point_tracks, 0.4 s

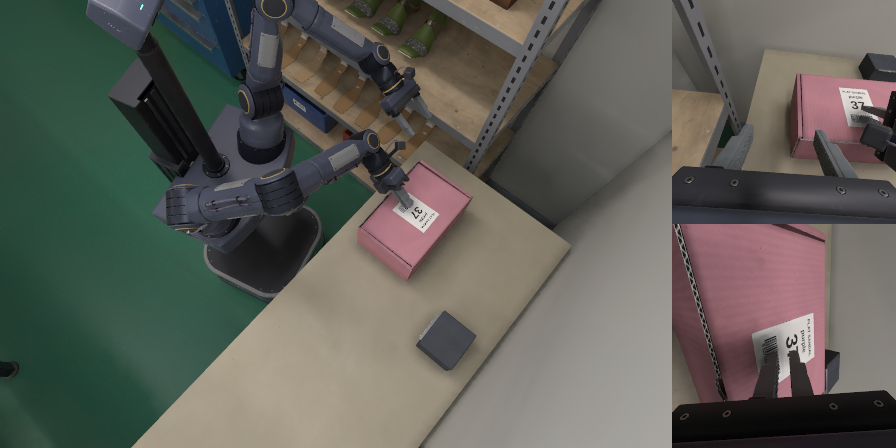R 206 -63 1287, 59 69 42, 47 12 -87, 12. L 241 -294 1280, 62 71 33, -67 70 -26, 70. Base. Camera 1329, -3 -36 -93
0: (383.3, 171.2, 1.237)
1: (402.3, 201.2, 1.301)
2: (409.0, 202.0, 1.273)
10: (394.2, 88.4, 1.240)
11: (408.1, 132.0, 1.268)
12: (427.2, 112.3, 1.292)
base: (0.000, 0.000, 0.000)

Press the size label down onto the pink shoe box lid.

0: (380.9, 164.0, 1.210)
1: (395.8, 194.3, 1.293)
2: (411.4, 196.3, 1.230)
10: (394.5, 88.5, 1.240)
11: (408.4, 132.1, 1.268)
12: (427.5, 112.4, 1.292)
base: (0.000, 0.000, 0.001)
